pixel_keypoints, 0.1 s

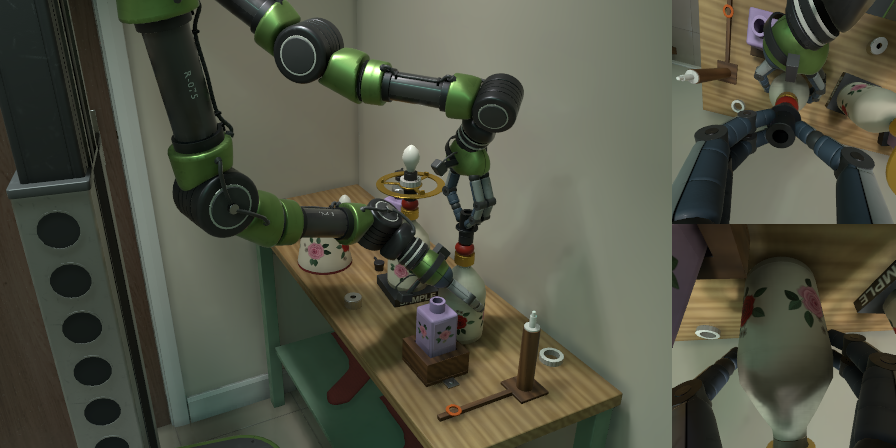R 245 138 1278, 61 49 62, -49 -38 78, 84, tips 0 -51 145, 12 50 146, -12 50 147. L 244 -14 1207, 6 92 38, -53 -29 80, 18, tips 0 18 144, 12 -17 145, -12 -17 145. Base. Camera 792, -3 -90 -44

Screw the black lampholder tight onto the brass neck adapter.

R591562500638618504608587495t500530496i500475498m500475498 L633394501628484497630491505t500482493i500516494m500514495
